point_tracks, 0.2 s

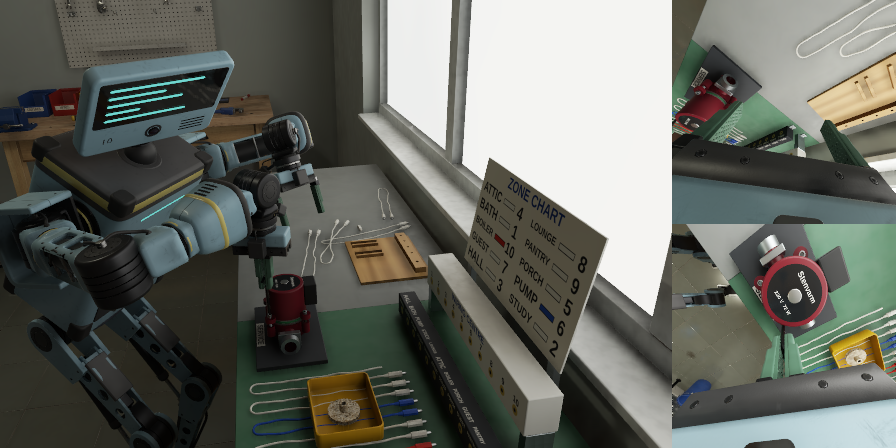R -147 122 1151, 4 92 40, 99 2 -15, 4. L -84 -23 1404, 28 95 14, 71 -30 63, 110. Base. Camera 737, -4 -92 -40
0: (259.6, 228.9, 1.103)
1: (259.2, 281.0, 1.153)
2: (270.5, 281.5, 1.149)
10: (288.5, 168.8, 1.387)
11: (320.7, 206.9, 1.445)
12: (282.4, 221.8, 1.363)
base: (0.000, 0.000, 0.000)

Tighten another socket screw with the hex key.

0: (261.0, 228.8, 1.103)
1: (261.2, 282.1, 1.148)
2: (270.6, 280.1, 1.154)
10: (288.5, 168.8, 1.387)
11: (320.7, 206.8, 1.445)
12: (282.4, 221.7, 1.363)
